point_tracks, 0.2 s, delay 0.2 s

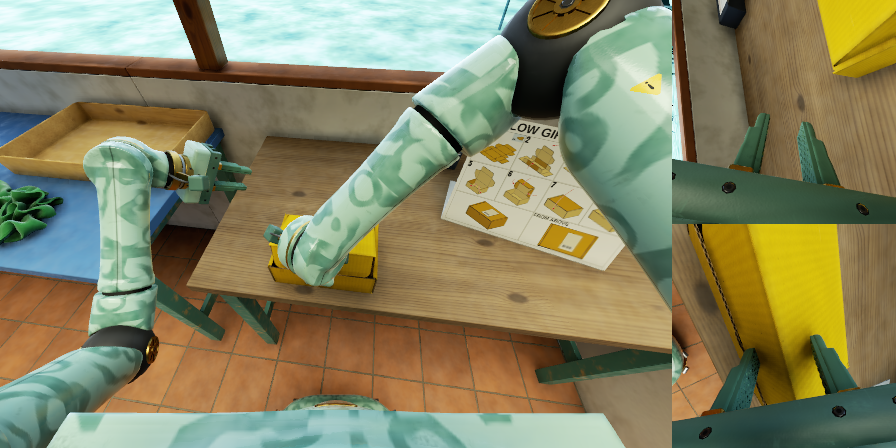R -16 62 523, 6 14 99, 11 -98 13, 52. L -213 -103 553, 58 -6 81, -42 83 36, 30. Base. Head 0 52. Camera 581, 0 -62 -79
0: (321.0, 250.5, 0.404)
1: (325.4, 269.0, 0.518)
2: (329.3, 235.4, 0.527)
10: (183.9, 171.3, 0.455)
11: (238.3, 187.2, 0.562)
12: (244.5, 167.5, 0.543)
base: (0.000, 0.000, 0.000)
head: (0.001, 0.908)

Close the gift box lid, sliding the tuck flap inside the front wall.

0: (322.8, 242.8, 0.420)
1: (324.0, 279.2, 0.514)
2: (329.4, 242.1, 0.546)
10: (224.9, 168.4, 0.530)
11: (269.0, 170.3, 0.630)
12: (269.9, 150.3, 0.601)
